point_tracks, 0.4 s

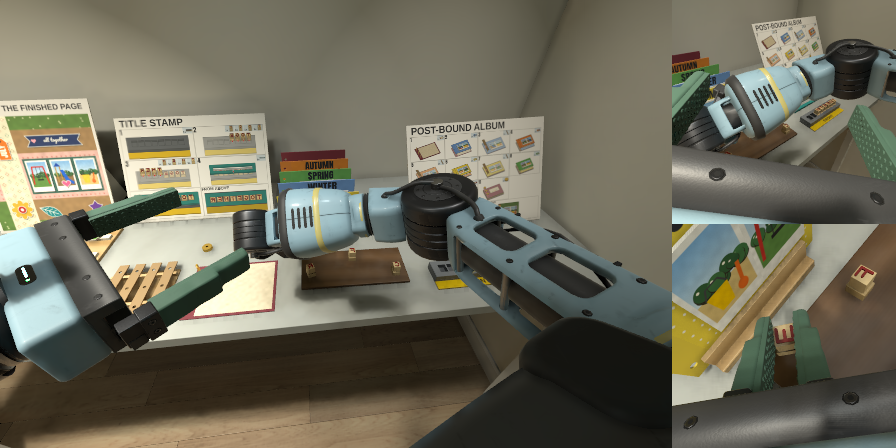R -53 36 667, 45 11 89, 81 38 -45, 16. L -131 5 255, 65 -43 63, 75 49 -44, 110. Base. Camera 1327, 0 -77 -64
0: (283.2, 234.5, 0.561)
1: (307.9, 235.0, 0.676)
2: (319.2, 240.8, 0.659)
10: (19.2, 308.3, 0.180)
11: (236.7, 267.1, 0.226)
12: (163.0, 197.2, 0.284)
base: (0.000, 0.000, 0.000)

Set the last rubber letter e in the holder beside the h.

0: (301.8, 220.4, 0.537)
1: (316.8, 224.7, 0.655)
2: (327.8, 227.7, 0.647)
10: (19.6, 308.2, 0.180)
11: (236.9, 267.0, 0.226)
12: (163.2, 197.3, 0.284)
